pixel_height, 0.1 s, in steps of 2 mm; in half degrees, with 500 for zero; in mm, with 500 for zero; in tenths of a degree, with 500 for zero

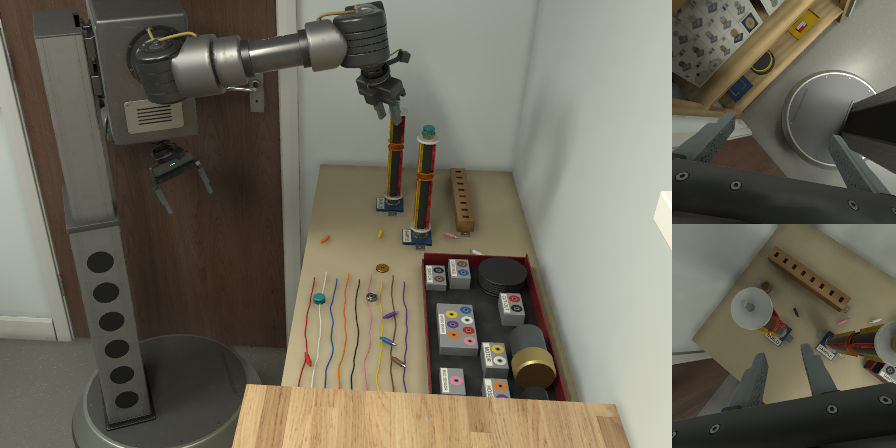R 141 745 1692, 29 91 30, 72 0 -69, 40. L -385 1006 1725, 40 89 -22, -83 25 -49, 110. Base. Camera 1814, 1 53 85, 100 -1 0

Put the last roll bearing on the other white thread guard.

R387132522504500497500 L188198404 B500500500
